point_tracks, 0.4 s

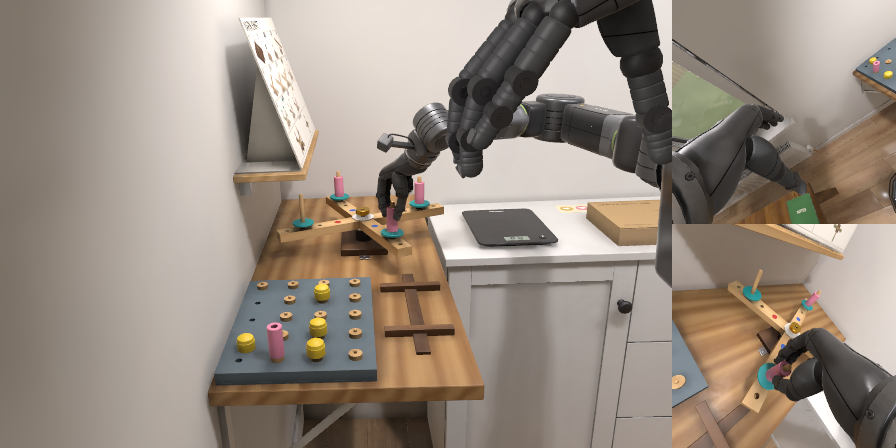R 120 -25 1206, -3 95 32, -47 -29 83, 16, tips 16 30 124, 24 61 126, 7 61 125, -10 43 56, -22 42 51. L 141 -47 351, 5 94 34, 100 -2 -10, 96, tips 15 12 123, 21 -106 124, 4 -106 125, -13 -107 122, -28 -104 102. Base. Camera 526, -5 -94 -34
0: (394.9, 155.6, 1.168)
1: (396.2, 213.4, 1.191)
2: (386.9, 208.8, 1.221)
3: (0.016, 0.030, 0.124)
4: (0.024, 0.061, 0.126)
5: (0.007, 0.061, 0.125)
6: (-0.010, 0.043, 0.056)
7: (-0.022, 0.042, 0.051)
10: (580.7, -68.6, 0.310)
11: (660.3, 143.7, 0.346)
12: (467.0, 149.9, 0.357)
13: (0.015, 0.012, 0.123)
14: (0.021, -0.106, 0.124)
15: (0.004, -0.106, 0.125)
16: (-0.013, -0.107, 0.122)
17: (-0.028, -0.104, 0.102)
base: (0.000, 0.000, 0.000)

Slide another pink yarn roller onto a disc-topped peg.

0: (416.7, 150.1, 1.202)
1: (416.4, 205.7, 1.230)
2: (410.1, 203.4, 1.247)
3: (0.017, 0.044, 0.119)
4: (0.022, 0.053, 0.124)
5: (0.006, 0.055, 0.122)
6: (-0.011, 0.043, 0.056)
10: (581.1, -68.7, 0.310)
11: (660.5, 143.7, 0.346)
12: (467.3, 149.7, 0.357)
